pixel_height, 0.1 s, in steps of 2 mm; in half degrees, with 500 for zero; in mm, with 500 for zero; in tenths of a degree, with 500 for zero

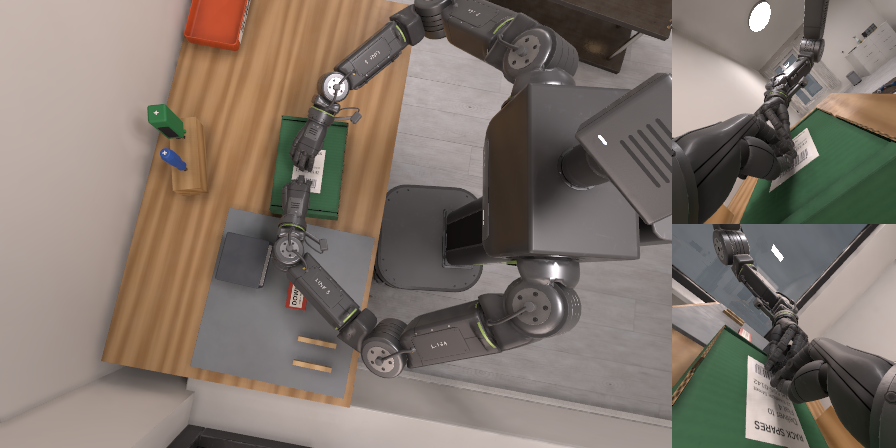R -53 955 268, -22 84 -50, -35 -54 -76, 0, tips 11 41 102, 20 39 105, 3 43 106, -11 43 102, -23 45 92. L -58 958 221, 7 82 56, -9 57 -82, 0, tips 13 -40 102, 21 -46 106, 3 -43 105, -8 -35 51, -18 -33 46. Base. Camera 1865, 2 99 13, 100 -2 0

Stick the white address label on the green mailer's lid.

R308153472500500500541t500465502i500534502m499532501r499529501l498526501 L304189471500500500544t499537502i501472501m499473502r500500503l500500501 B500500500
